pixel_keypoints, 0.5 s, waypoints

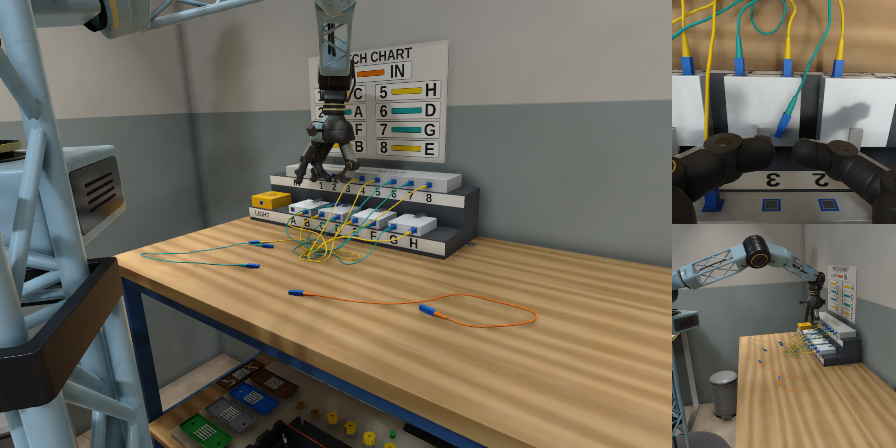R -9 -116 1139, -2 97 25, -76 -17 62, 12, tips 0 -19 157, 30 100 173, 0 16 160, -30 99 174. Base. Camera 347, -4 -96 -28

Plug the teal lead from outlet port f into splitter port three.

R490376511496443511487441517t500496501i500524484m500505500r500525483 B500500500
